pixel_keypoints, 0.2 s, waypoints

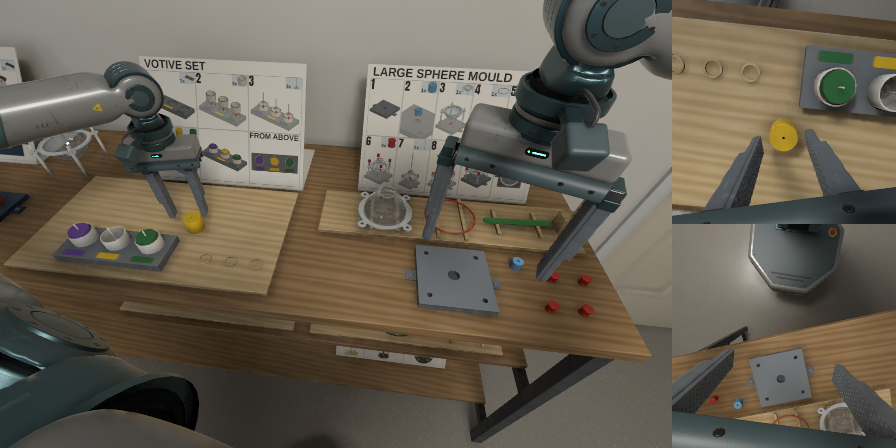R 186 29 403, 0 70 72, -88 -34 33, 128. L -320 -31 693, 0 70 71, -99 9 -8, 55. Base. Camera 1407, 0 -69 -72

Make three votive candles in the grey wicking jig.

R686416501 L334418519337487517372483517 B500500500
